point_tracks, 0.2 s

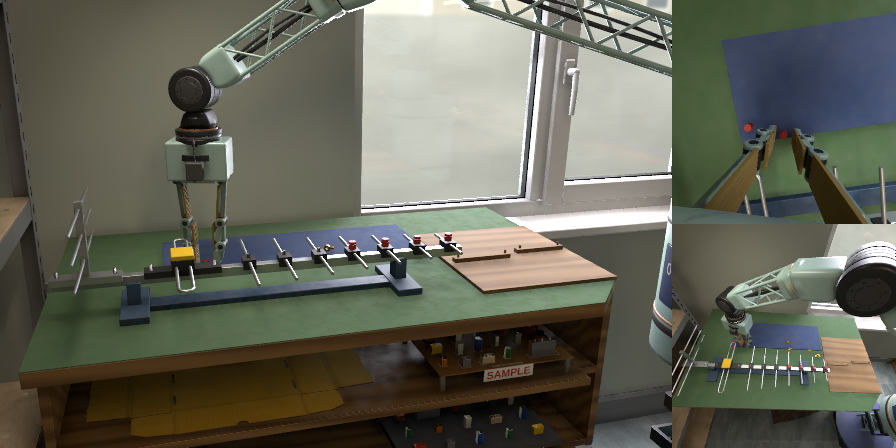R -270 63 1347, 0 96 29, 100 1 -1, 33. Base. Camera 1293, 0 -96 -29
0: (201.5, 197.2, 1.312)
1: (192.3, 253.1, 1.348)
2: (217.5, 253.3, 1.347)
base: (0.000, 0.000, 0.000)

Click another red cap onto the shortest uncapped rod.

0: (201.8, 197.8, 1.313)
1: (192.3, 253.5, 1.348)
2: (217.5, 253.8, 1.347)
